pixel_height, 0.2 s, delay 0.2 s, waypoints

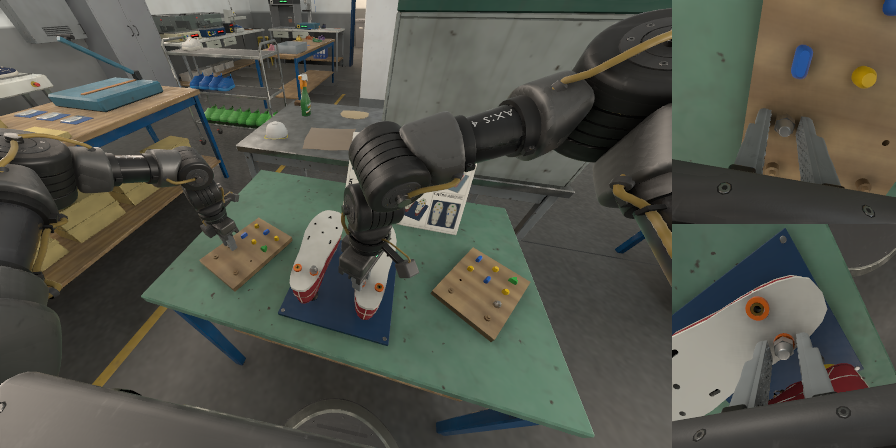R 55 425 258, 0 100 0, -58 0 -81, 24. L -347 564 472, 0 100 0, 81 0 -58, 25. Base. Camera 594, 0 71 71, 100 0 0

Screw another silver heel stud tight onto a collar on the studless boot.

R361278169500385500500 L229243030500501500500 B500500500
